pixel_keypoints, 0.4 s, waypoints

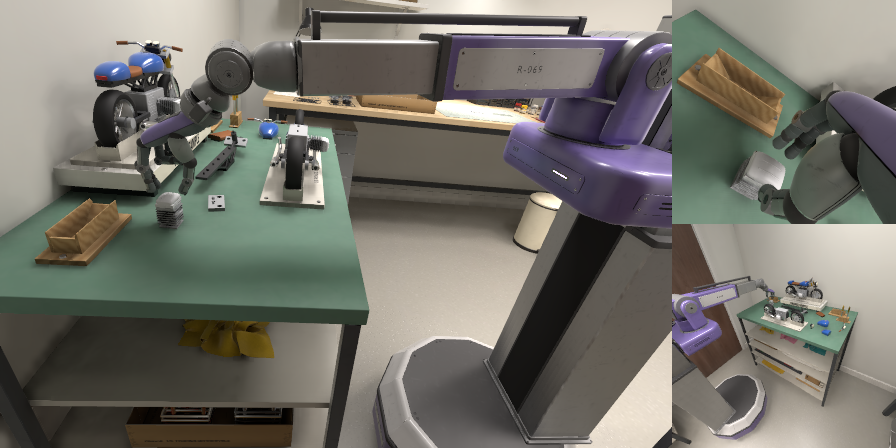R -293 -68 605, -11 88 47, -99 -12 0, 36, tips 15 22 122, 24 73 123, 6 72 123, -8 31 78, -18 32 70. Base. Camera 1201, 11 -87 -48

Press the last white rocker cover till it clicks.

R336341505357447508330443505t500507499i500496500m500495499r500500499l500500500 B500500500
